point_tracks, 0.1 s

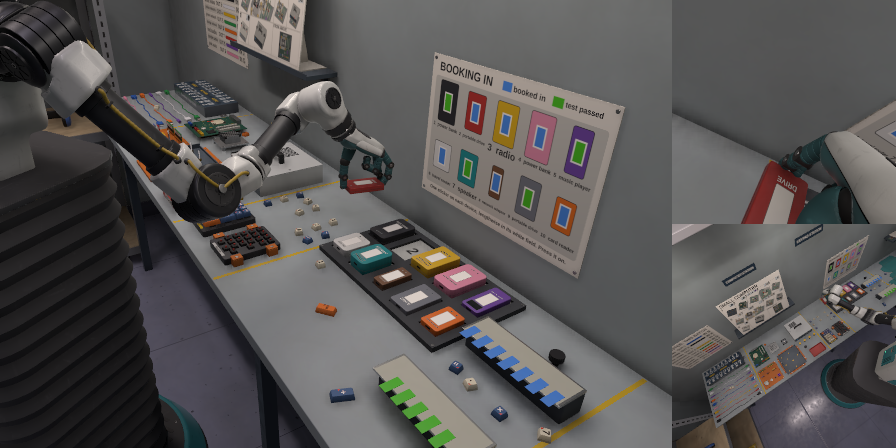R 62 -99 1238, -1 87 49, 95 -15 29, 78, tips 15 1 125, 23 94 127, 6 93 126, -10 43 56, -22 42 51. Base. Camera 634, 1 -87 -49
0: (364.1, 128.9, 1.180)
1: (341.8, 182.2, 1.224)
2: (382.0, 176.8, 1.253)
3: (0.015, 0.001, 0.125)
4: (0.023, 0.094, 0.127)
5: (0.006, 0.093, 0.126)
6: (-0.010, 0.043, 0.056)
7: (-0.022, 0.042, 0.051)
base: (0.000, 0.000, 0.000)

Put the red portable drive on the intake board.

0: (380.9, 139.0, 1.147)
1: (361.5, 193.7, 1.191)
2: (395.1, 187.3, 1.220)
3: (0.016, 0.035, 0.123)
4: (0.023, 0.087, 0.128)
5: (0.007, 0.073, 0.123)
6: (-0.010, 0.043, 0.055)
